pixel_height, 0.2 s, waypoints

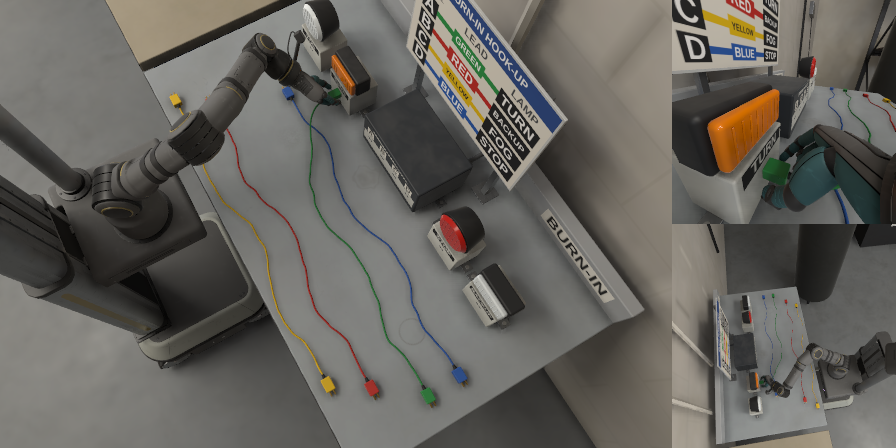R -12 1205 747, 58 76 31, 48 -1 -88, 23, tips 12 15 104, 13 65 105, 6 36 58. Base. Camera 1255, 0 95 32, 100 0 0

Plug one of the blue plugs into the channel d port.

R331093050500500500501t500499500i500500500m500500504 B500500500
